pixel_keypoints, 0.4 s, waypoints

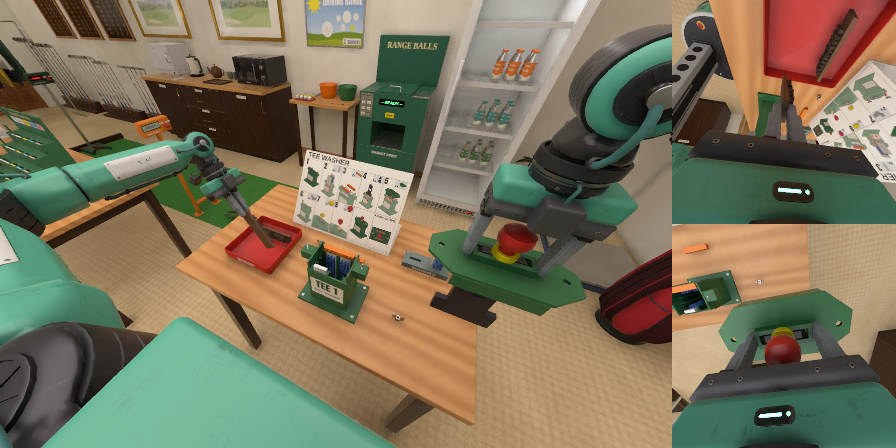R 239 43 317, 0 74 67, 90 29 -32, 80. L -285 -40 693, 45 79 42, 43 -60 67, 9. Base. Head 26 42. Camera 639, 0 -74 -67

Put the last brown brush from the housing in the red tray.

R725432494632528491704559501 L387453557413497550408502560 B500500500
